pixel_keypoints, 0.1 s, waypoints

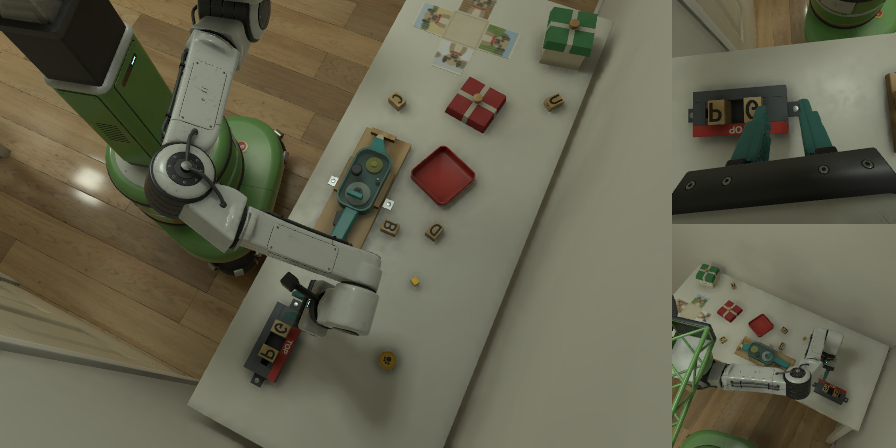R -80 166 1105, -48 10 87, 35 -89 29, 35. Base. Camera 1165, -7 -33 -94

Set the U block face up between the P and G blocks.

R519576514483614505489560512 B500500500
